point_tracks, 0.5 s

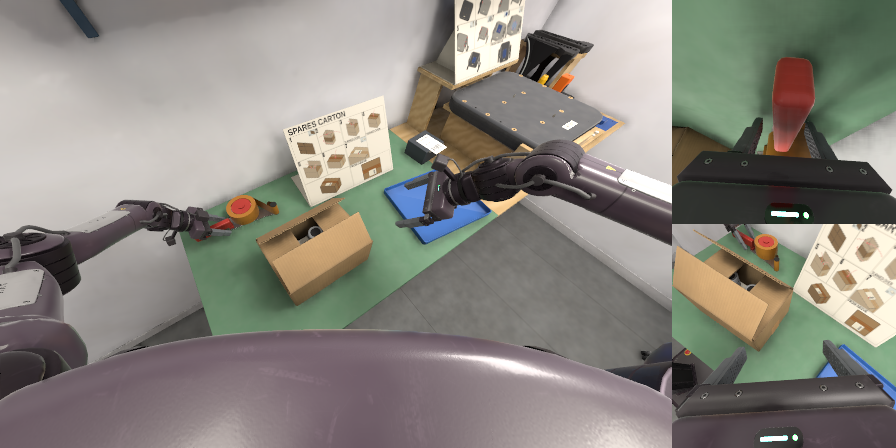R 184 -52 590, -57 15 80, 30 -87 38, 110. L -415 8 833, 54 12 84, -54 -71 45, 60. Base. Head 0 57. Camera 1488, 0 -54 -84
0: (449.8, 191.1, 0.494)
1: (400.1, 224.8, 0.566)
2: (409.3, 183.3, 0.615)
10: (188.3, 221.1, 0.733)
11: (220.0, 217.7, 0.851)
12: (226.8, 233.0, 0.815)
base: (0.000, 0.000, 0.000)
head: (-0.001, 1.000)

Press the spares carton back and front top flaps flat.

0: (449.8, 191.2, 0.494)
1: (400.1, 224.8, 0.565)
2: (409.3, 183.3, 0.615)
10: (188.2, 221.3, 0.732)
11: (222.0, 222.7, 0.839)
12: (224.4, 228.2, 0.826)
